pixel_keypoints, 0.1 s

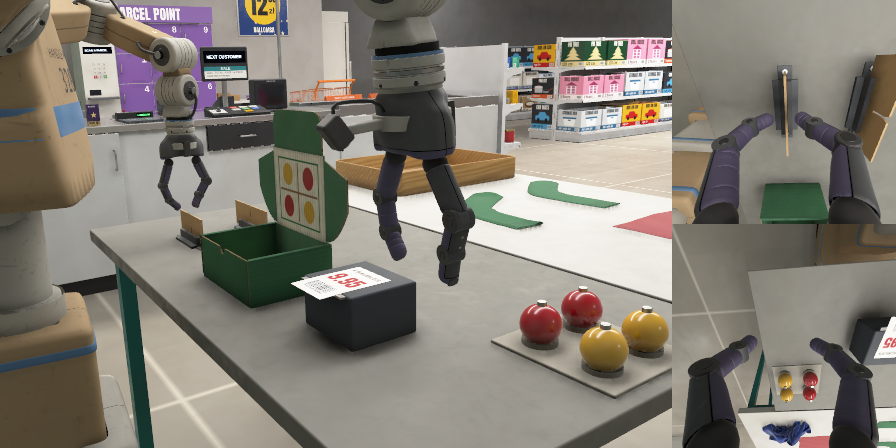R 77 28 557, 10 95 29, -45 -21 87, 62, tips 0 -40 146, 0 39 146. L -323 -47 1334, 2 97 24, 84 -15 52, 24, tips 0 21 146, 0 -20 146. Base. Camera 358, -3 -97 -24

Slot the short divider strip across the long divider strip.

R574347500611564500559528500t500500500i500500500 L347397504363476506340481504t500500500i500500500 B500500500
